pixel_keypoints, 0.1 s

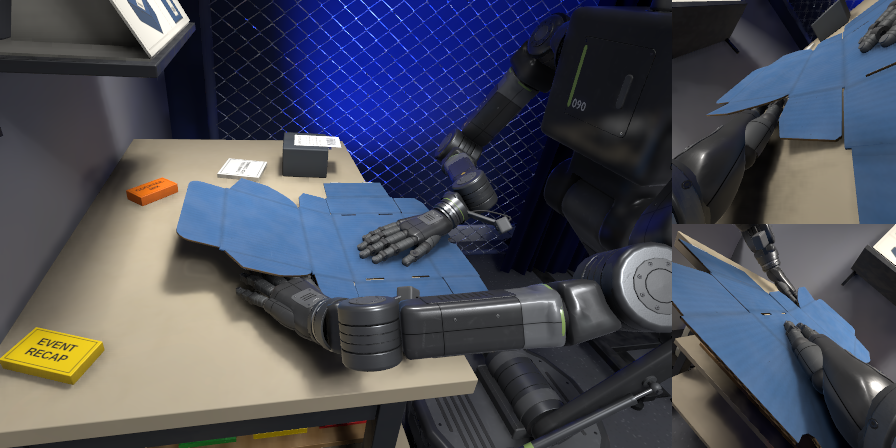R 128 97 824, -41 87 27, -75 -16 -64, 32, tips 55 104 74, 27 146 94, 5 157 98, -18 148 94, -40 124 84. L -72 160 660, -32 62 71, 56 73 -39, 29, tips 55 -104 74, 27 -143 97, 5 -153 102, -18 -145 97, -39 -121 88. Base. Camera 1234, 8 -86 -50

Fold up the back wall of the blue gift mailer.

R591498504572578506556577511t502499501i500497504m499496505r500497504l500500501 L475591499461668500445633498t500500500i501500500r500500500l499498497 B500500500
